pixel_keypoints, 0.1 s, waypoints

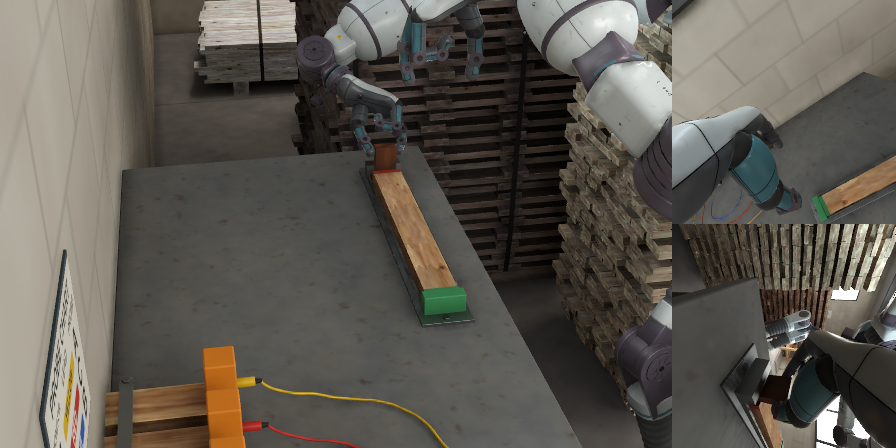R 101 -158 2193, 14 87 -47, 99 -9 12, 22, tips 21 28 153, 22 86 155, 9 55 79. L 162 -238 1632, 2 88 48, 99 -9 13, 53, tips 21 -8 153, 21 -107 155, 9 -54 93. Base. Camera 985, -2 -88 -48

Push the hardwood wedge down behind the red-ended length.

R537319501540390501553388501t502521495i503478494m500500500 L605158500626268500578273500t500501500i500501500m500500499 B500500500
